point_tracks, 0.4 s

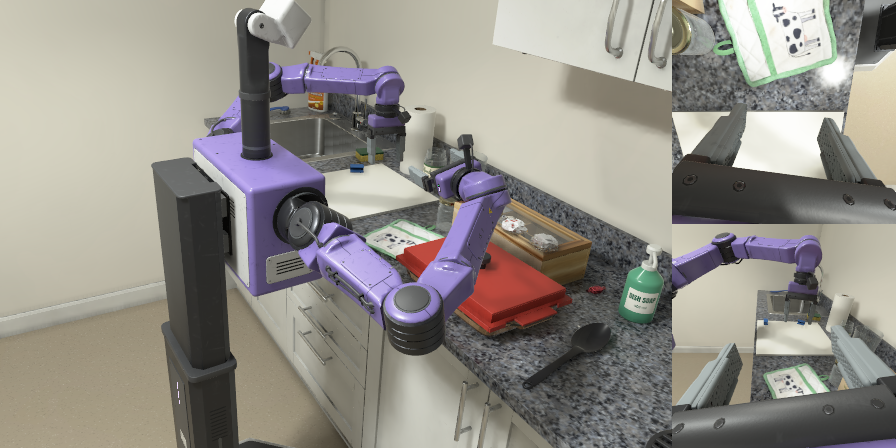R 217 -131 1355, -34 -37 87, 90 -39 19, 94. L 142 -188 1747, 0 93 36, -95 11 -28, 75. Base. Camera 823, 3 -89 -45
0: (462.0, 180.1, 1.251)
1: (410.9, 173.1, 1.344)
2: (455.9, 154.0, 1.366)
10: (385.9, 114.8, 1.704)
11: (369.1, 158.3, 1.734)
12: (400.3, 155.4, 1.761)
base: (0.000, 0.000, 0.000)

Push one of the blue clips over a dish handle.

0: (461.8, 180.0, 1.251)
1: (410.7, 173.0, 1.344)
2: (455.7, 153.9, 1.366)
10: (360.1, 108.7, 1.756)
11: (349.7, 153.0, 1.769)
12: (374.8, 147.0, 1.821)
base: (0.000, 0.000, 0.001)
